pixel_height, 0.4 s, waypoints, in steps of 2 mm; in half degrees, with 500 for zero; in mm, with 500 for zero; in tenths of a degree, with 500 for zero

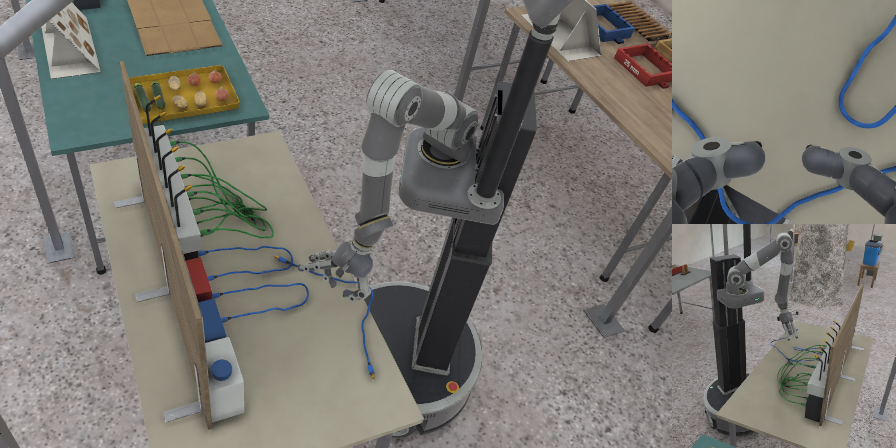R 150 1551 1178, -24 96 -13, -80 -13 59, 27, tips 0 -26 158, 30 123 158, 0 24 160, -30 124 157. Base. Camera 2454, 7 73 68, 100 -9 0

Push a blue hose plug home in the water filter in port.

R323268451499550503499t500500500i500502498m500500501r500500500 B500500500
